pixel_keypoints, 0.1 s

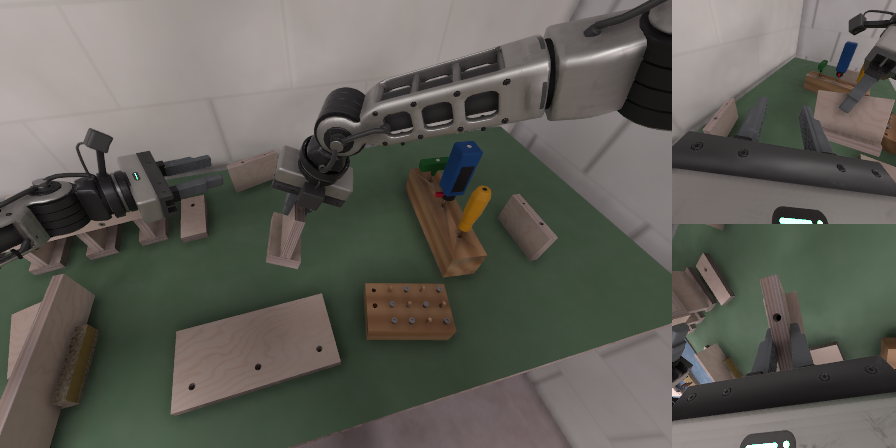R -71 -26 507, -39 45 80, 92 25 31, 17. L -223 -93 505, 78 -34 53, 59 70 -41, 42. Base. Head 0 50. Camera 537, 0 -64 -77

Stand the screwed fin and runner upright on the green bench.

R468434522449487537460488525 L296448500 E501500
